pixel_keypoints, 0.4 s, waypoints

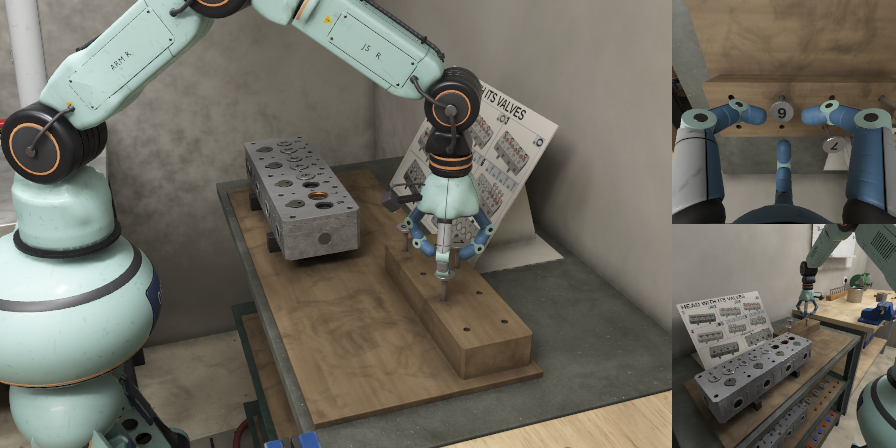R 165 56 1081, 3 89 46, 23 -45 86, 43, tips 0 -29 133, 26 15 132, -25 14 132. Base. Camera 681, -4 -89 -45

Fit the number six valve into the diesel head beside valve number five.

R612456503606579505610549501t500501500i499499500m501499500 B499500500
